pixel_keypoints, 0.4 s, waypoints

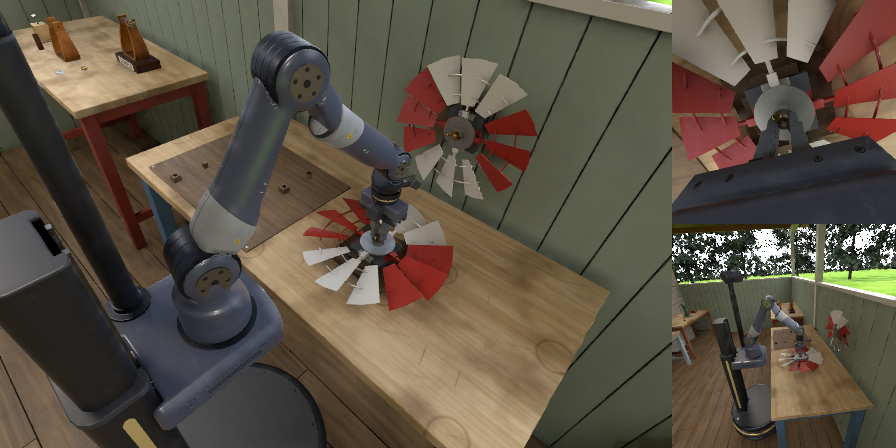R 109 26 1007, -5 73 68, 72 50 -49, 17. Base. Camera 779, 4 -73 -68

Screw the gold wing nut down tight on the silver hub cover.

R547458500532503508552524492 B500500500
